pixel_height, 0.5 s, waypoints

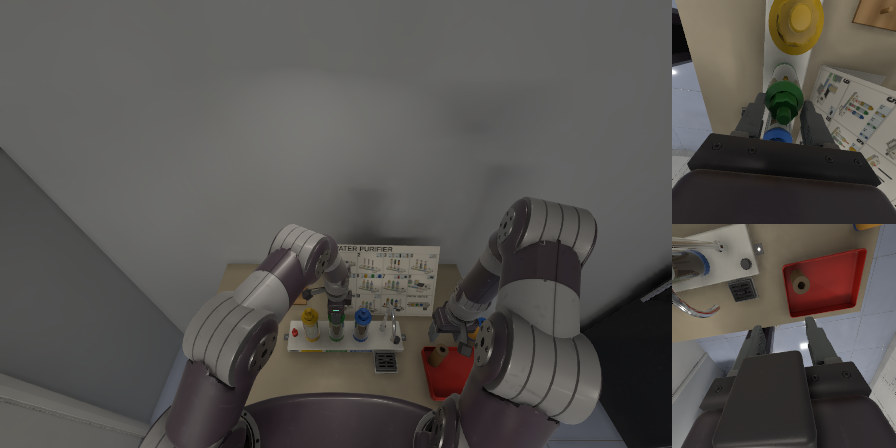R 305 746 305, 0 100 -1, 100 0 -1, 59. L 1 816 410, 0 100 -1, 5 1 100, 49. Base. Camera 1018, 0 70 71, 100 0 0

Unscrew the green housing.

R443335273 L335312202500550500463 B500500500
